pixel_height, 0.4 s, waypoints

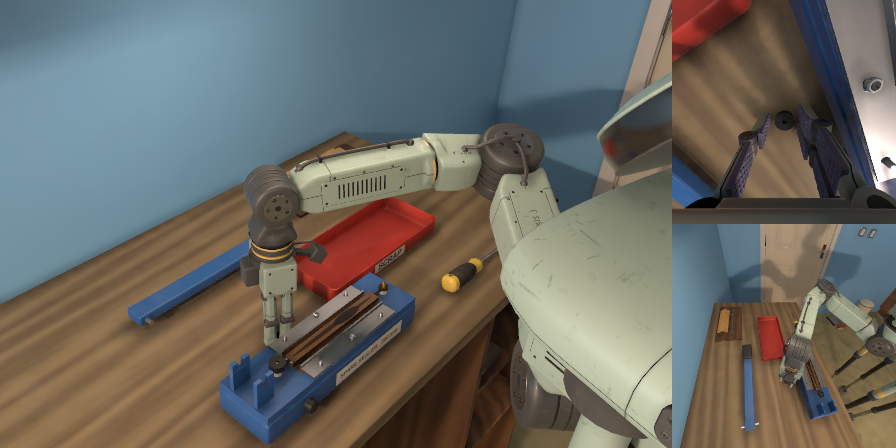R -70 772 817, 0 100 0, 36 0 -93, 36. Base. Camera 793, 2 57 82, 100 -4 0

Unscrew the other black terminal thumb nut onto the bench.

R272292085 B500500500
